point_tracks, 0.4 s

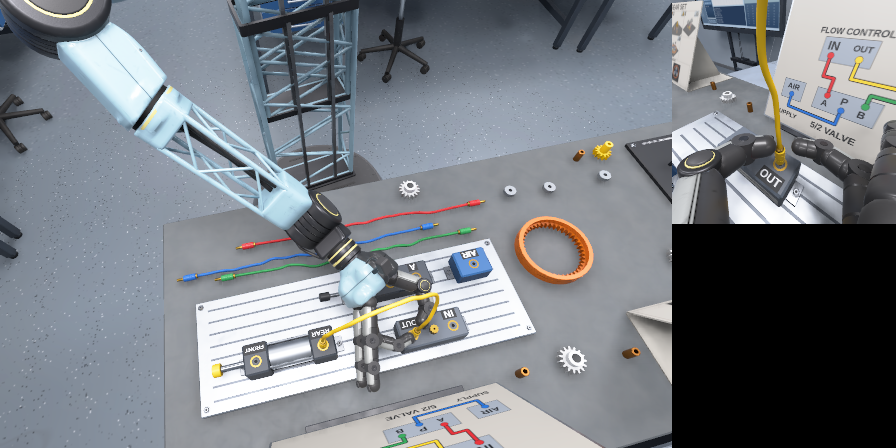R 146 194 682, 68 73 -6, -69 62 -36, 18, tips 0 -22 158, 30 124 157, 0 19 160, -30 125 157. Base. Camera 781, -2 -51 -86
0: (370.6, 282.6, 0.689)
1: (423.6, 324.6, 0.689)
2: (410.5, 340.0, 0.675)
3: (0.000, -0.022, 0.158)
4: (0.030, 0.124, 0.157)
5: (0.000, 0.019, 0.160)
6: (-0.030, 0.125, 0.157)
base: (0.000, 0.000, 0.000)

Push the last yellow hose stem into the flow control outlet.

0: (370.5, 282.6, 0.689)
1: (422.2, 326.2, 0.687)
2: (411.9, 338.3, 0.677)
3: (0.000, -0.021, 0.158)
4: (0.030, 0.125, 0.157)
5: (0.000, 0.011, 0.160)
6: (-0.030, 0.124, 0.158)
